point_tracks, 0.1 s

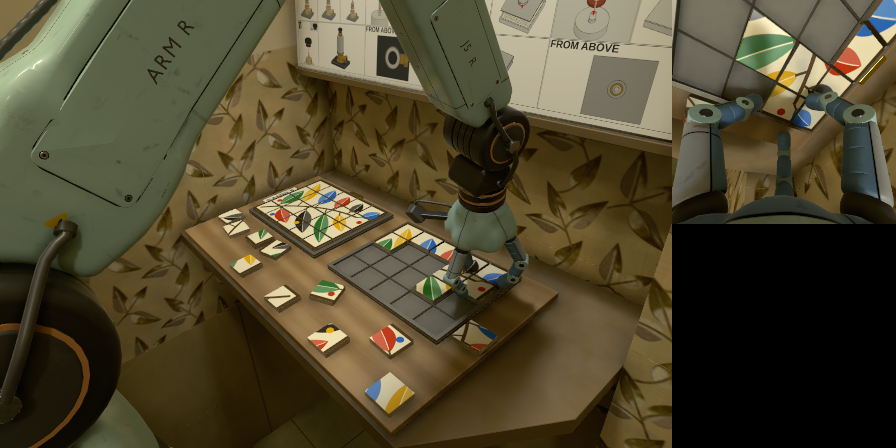R 216 80 691, 16 75 64, 75 -52 42, 55, tips 0 -36 146, 31 18 146, -31 18 146. Base. Camera 1294, -9 -85 -51
0: (479.5, 215.4, 0.614)
1: (460.7, 289.4, 0.675)
2: (491.3, 261.6, 0.707)
3: (0.000, -0.036, 0.146)
4: (0.031, 0.018, 0.146)
5: (-0.031, 0.018, 0.146)
base: (0.000, 0.000, 0.000)

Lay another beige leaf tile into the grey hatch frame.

0: (480.5, 212.5, 0.603)
1: (464.4, 291.1, 0.658)
2: (488.2, 259.3, 0.698)
3: (0.000, -0.036, 0.147)
4: (0.031, 0.017, 0.146)
5: (-0.031, 0.018, 0.147)
